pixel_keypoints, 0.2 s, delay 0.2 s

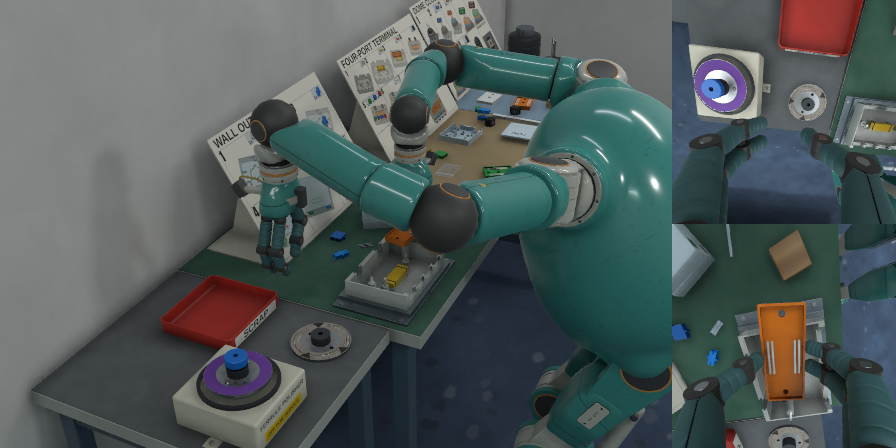R 148 0 1695, 5 86 51, 80 27 -53, 41, tips 0 -30 145, 12 29 147, -12 29 147. L -79 54 1387, 5 87 50, 42 -47 78, 36, tips 0 27 146, 12 -26 147, -12 -26 147. Base. Camera 955, -5 -87 -50

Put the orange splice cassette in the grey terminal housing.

R558450478549528475570536482t500510498i500493499m500493498 L444450500459534501442562499t500500500i500500500m500500500 B500500500
